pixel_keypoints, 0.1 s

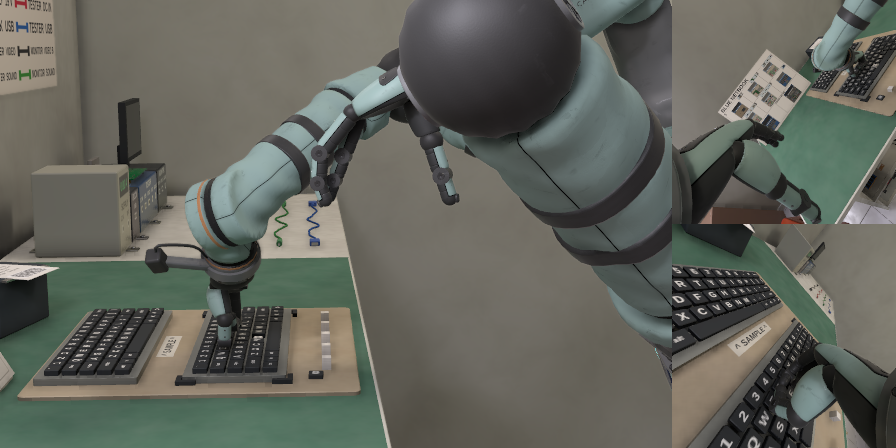R -129 144 1242, 1 99 17, -3 -17 98, 0, tips 15 31 90, 16 43 91, 6 37 63. L 42 -26 860, 1 99 17, 98 2 -17, 81, tips 13 10 103, 18 -89 104, 3 -90 105. Base. Camera 1183, -1 -99 -17

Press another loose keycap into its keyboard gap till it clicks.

R387551502390704502391696502t500503500i500499501m500500500 L549228500611453500489451500 B500500500
